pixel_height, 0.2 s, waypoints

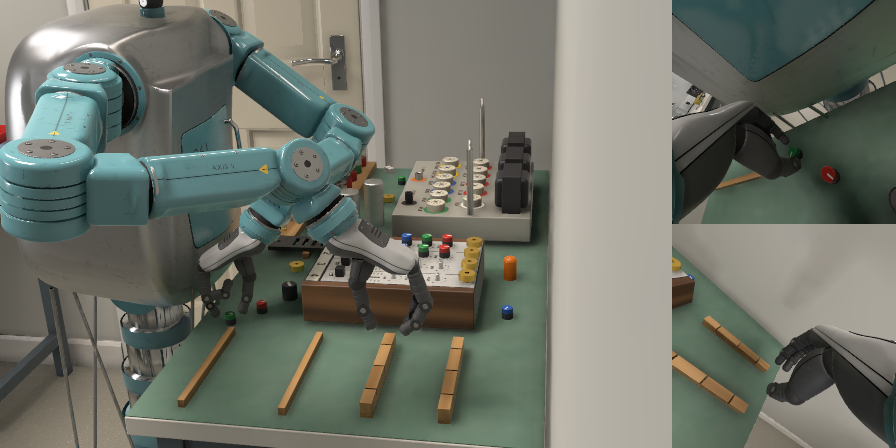R 36 510 989, -1 100 0, 97 1 -23, 30, tips 15 24 124, 24 69 126, 6 69 125. L -205 614 1265, 0 100 0, 99 0 12, 15, tips 15 -26 125, 15 -68 126, 7 -44 74. Base. Camera 643, -2 36 93, 100 6 0

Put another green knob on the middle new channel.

R388320133t500500500i500501500m500500500 L228310022500500500499t500500500i500500500m500501500 B500500500
